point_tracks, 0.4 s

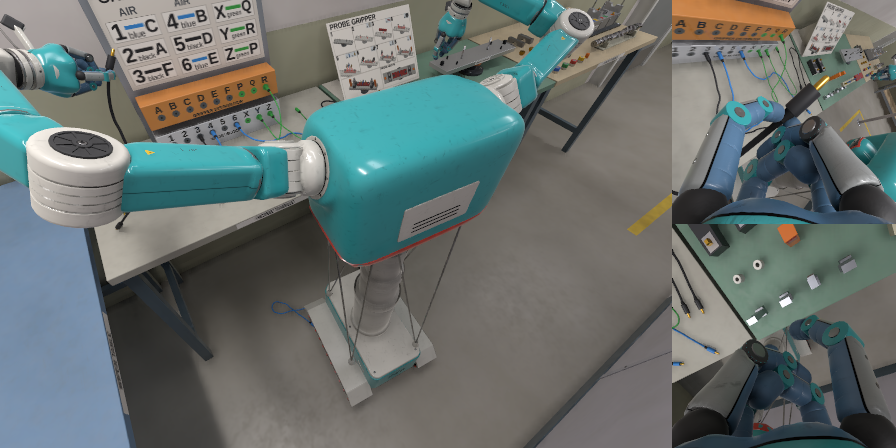R 341 -559 1065, -16 50 85, 71 66 -25, 0, tips 0 18 96, 15 0 123, 0 -16 68, -15 0 123. L -456 -299 641, 35 -37 86, 18 -88 -45, 0, tips 0 -17 96, 9 0 121, 0 16 68, -8 0 121. Base. Camera 1597, 1 -62 -78
0: (455.7, 15.4, 0.963)
1: (435.9, 52.0, 1.068)
2: (440.7, 55.2, 1.063)
3: (0.000, 0.018, 0.096)
4: (0.015, 0.000, 0.123)
5: (0.000, -0.016, 0.068)
6: (-0.015, 0.000, 0.123)
10: (35.9, 69.6, 0.538)
11: (104.8, 66.7, 0.637)
12: (106.2, 77.7, 0.646)
13: (0.000, -0.017, 0.096)
14: (0.009, 0.000, 0.121)
15: (0.000, 0.016, 0.068)
16: (-0.008, 0.000, 0.121)
base: (0.000, 0.000, 0.000)

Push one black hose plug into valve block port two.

0: (455.8, 15.4, 0.963)
1: (436.0, 52.0, 1.068)
2: (440.8, 55.2, 1.063)
3: (0.000, 0.023, 0.084)
5: (0.000, -0.016, 0.075)
10: (91.0, 64.5, 0.603)
11: (144.5, 69.6, 0.710)
12: (144.5, 79.3, 0.716)
13: (0.000, -0.024, 0.085)
14: (-0.005, 0.000, 0.112)
15: (0.000, 0.017, 0.076)
16: (0.004, 0.000, 0.114)
